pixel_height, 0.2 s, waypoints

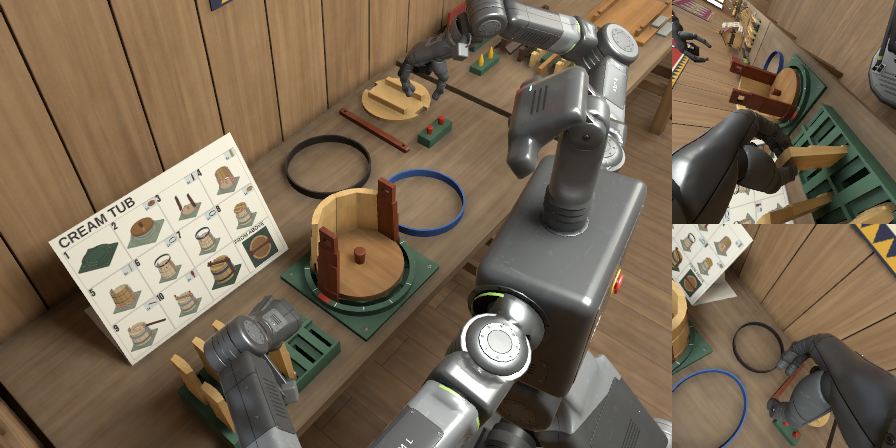R 152 843 1126, 0 100 0, -92 0 38, 40, tips 15 20 124, 24 74 126, 6 74 125, -10 40 66, -22 39 59. L -148 986 614, -28 91 30, -68 3 -73, 12, tips 15 -33 125, 24 -60 126, 7 -60 125, -10 -40 66, -21 -39 60. Base. Camera 1146, -3 74 67, 100 4 0

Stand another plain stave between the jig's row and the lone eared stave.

R422090303500500500500t500499500r500500500l501500500 L273338160500500500488t502482493i498508496m499508496r500500497l501500497 B500500500
